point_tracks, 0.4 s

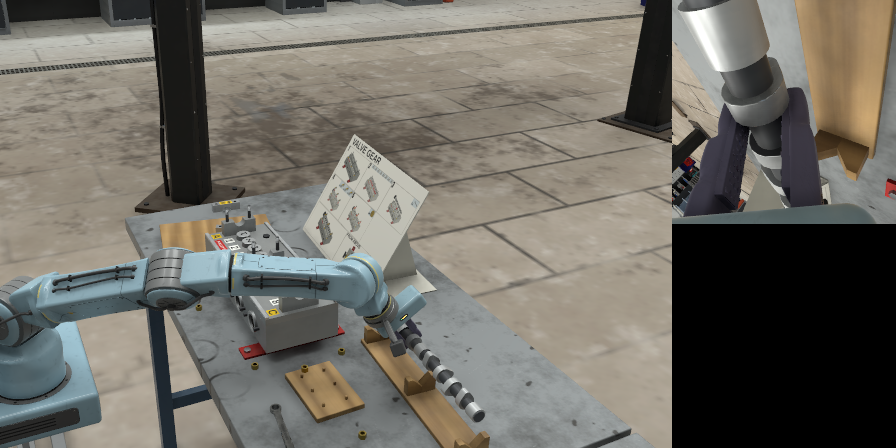R 134 225 1440, 52 65 56, -76 64 -4, 20. Base. Camera 922, 1 -90 -43
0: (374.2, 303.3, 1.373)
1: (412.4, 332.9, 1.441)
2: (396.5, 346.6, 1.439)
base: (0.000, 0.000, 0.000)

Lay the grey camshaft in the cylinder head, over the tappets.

0: (349.8, 270.1, 1.386)
1: (385.2, 303.7, 1.455)
2: (377.5, 310.5, 1.454)
